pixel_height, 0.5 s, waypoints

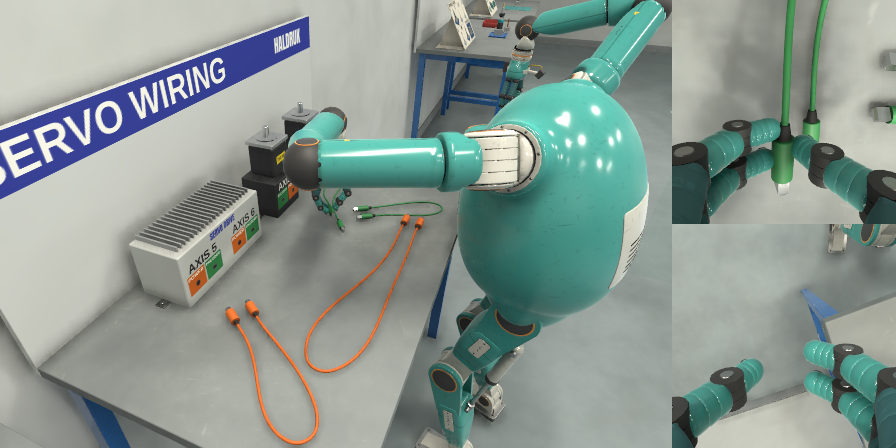R 567 501 1411, -1 100 0, -67 0 -74, 27, tips 0 -22 145, 12 21 147, -12 21 147. L -16 637 1010, -2 100 -5, 98 3 19, 8, tips 0 13 144, 12 -10 146, -12 -13 146. Base. Camera 699, 0 57 82, 100 0 0

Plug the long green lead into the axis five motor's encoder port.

R509105196500500499499t500500500i500501500m500501500 L330205061500500500492t500481491i500515493m500515494 B523433501
